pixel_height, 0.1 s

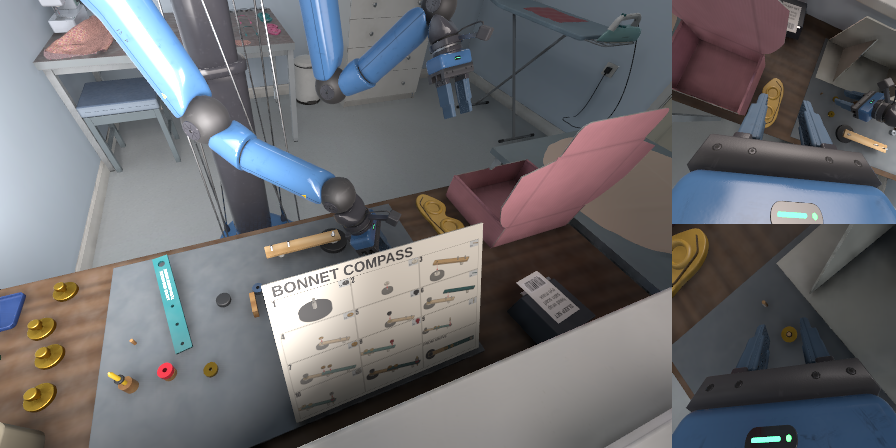R 149 616 441, 56 82 -9, -17 0 -99, 44. L 304 344 674, 32 79 -52, -85 0 -53, 45. Base. Camera 689, 3 75 66, 100 -4 0

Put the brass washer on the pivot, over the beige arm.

R385258062500501500500 L456109346
